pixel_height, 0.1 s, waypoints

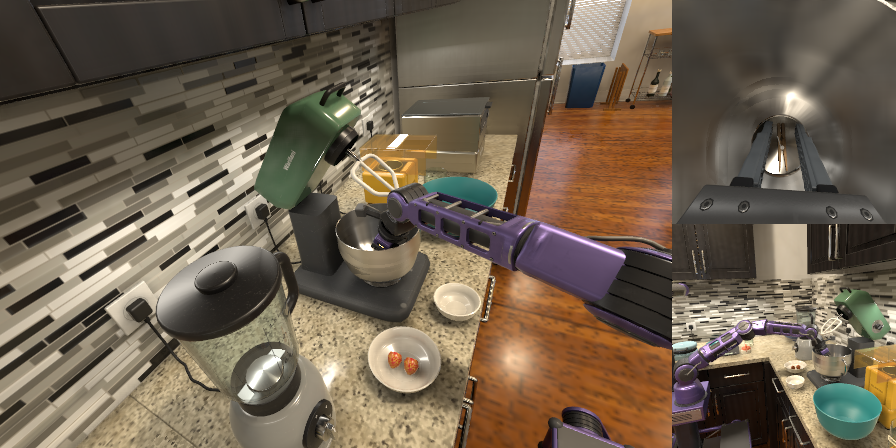R 15 525 621, -32 87 38, 60 -13 79, 32. Camera 601, -9 54 84, 99 16 0

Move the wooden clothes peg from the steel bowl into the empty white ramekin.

R374261070496502498500
